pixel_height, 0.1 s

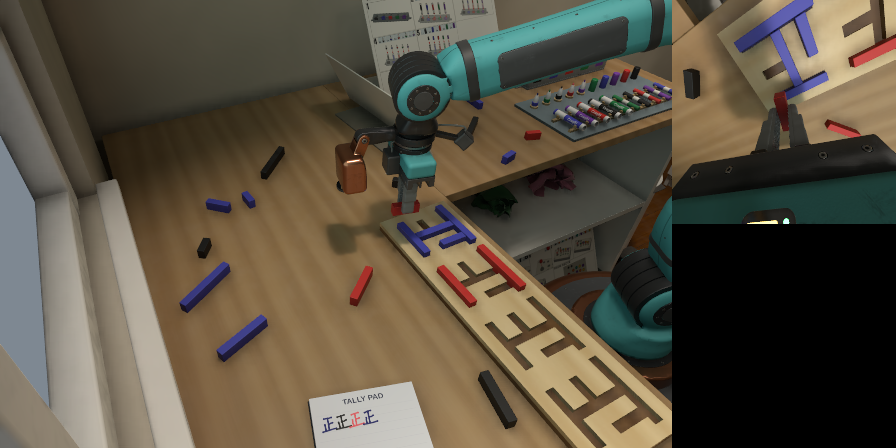R 122 554 694, 0 100 1, 22 1 -98, 13. Base. Camera 644, 0 66 75, 100 1 0

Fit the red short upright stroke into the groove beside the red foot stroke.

R436221087499490500487 B500500500
